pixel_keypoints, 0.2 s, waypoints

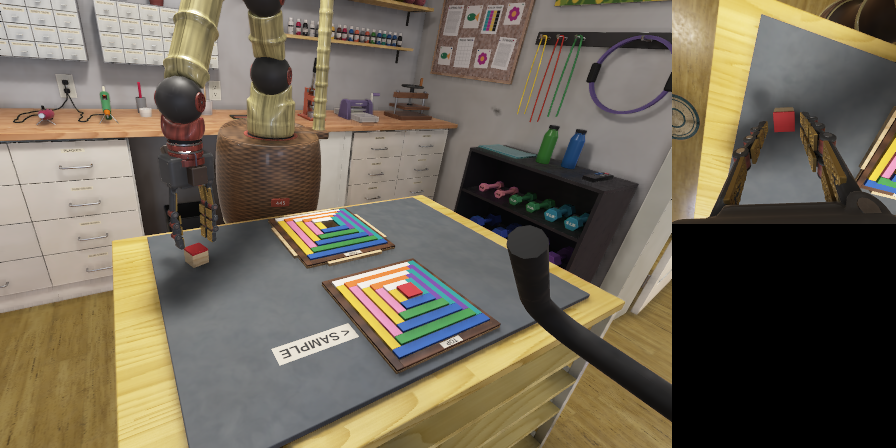R -306 23 762, -8 90 44, 65 -28 71, 53. Base. Camera 1322, 9 -89 -44

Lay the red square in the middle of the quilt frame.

R353443506 B500500500
